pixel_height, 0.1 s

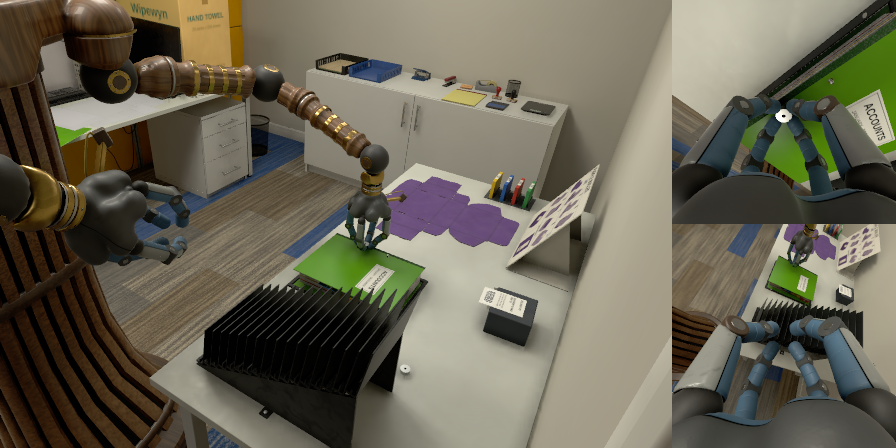R -246 426 639, 41 61 68, 67 31 -68, 28, tips 0 -23 178, 24 1 179, 0 24 179, -23 0 179. L 139 815 1214, 0 100 0, 91 0 -42, 20, tips 0 19 179, 20 -1 179, -1 -20 179, -20 0 179. Base. Camera 896, 3 53 85, 100 -6 0

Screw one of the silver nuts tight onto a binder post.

R168231469500500500499t500500500i500500500m500500501r500500500 L365242081500500500502t500500499i500500500m500498500r498500500 B500500500
